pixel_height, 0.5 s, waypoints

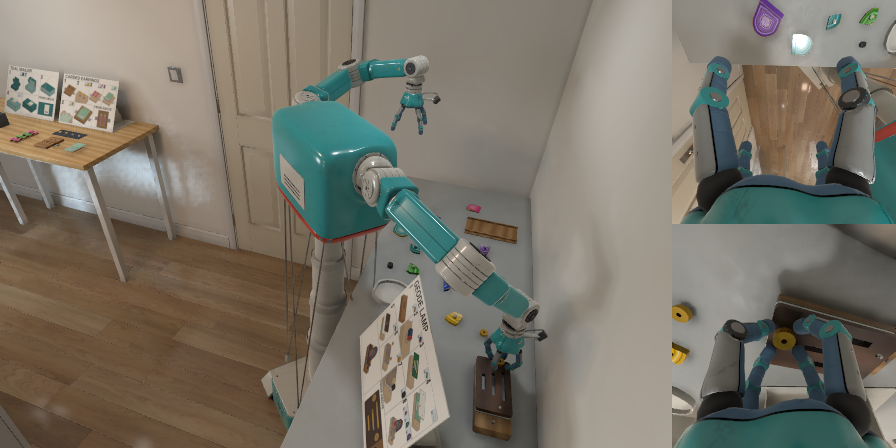R 478 993 772, 0 100 1, -71 0 -71, 32, tips 0 -23 123, 23 0 123, 0 23 123, -23 0 123. L 290 619 1557, 0 100 0, 45 0 -89, 126, tips 0 73 123, 73 0 123, 0 -73 123, -73 0 123. Base. Camera 1058, 1 57 82, 100 -2 0

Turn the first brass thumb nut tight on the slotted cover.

R499360064500375500500t500500500i500500500m500500500r500500500 B500500500
